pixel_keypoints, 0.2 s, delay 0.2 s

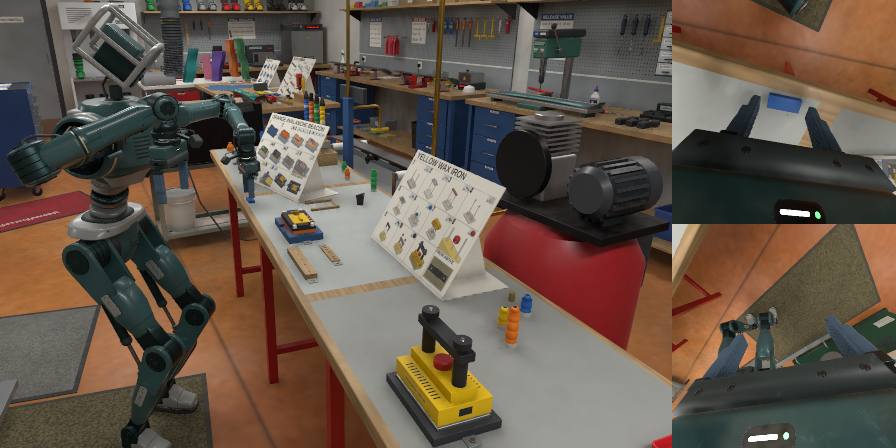R -404 -81 1318, 1 93 36, -18 35 -92, 110. L -322 -118 1956, 0 93 36, -39 -33 86, 64. Base. Camera 622, -1 -93 -36

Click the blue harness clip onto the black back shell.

R332379500 L412409503411451503417461503 B500500500
